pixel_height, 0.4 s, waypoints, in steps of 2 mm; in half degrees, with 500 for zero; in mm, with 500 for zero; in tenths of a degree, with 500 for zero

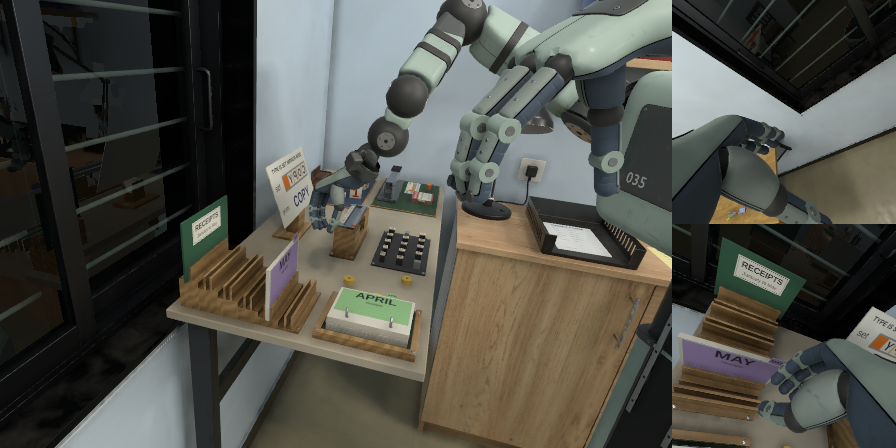R 4 322 727, -9 95 -29, -76 12 64, 18, tips 12 24 105, 17 55 105, 3 55 105, -11 55 102. L 132 70 253, 0 100 0, 99 0 15, 81, tips 13 10 103, 18 -89 104, 3 -89 105, -11 -90 102. Base. Camera 1315, 3 40 92, 100 -8 0

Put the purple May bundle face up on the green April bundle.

R296230492535467518499t500500500i500500500m500500500r500500500 L537179622 B500500500
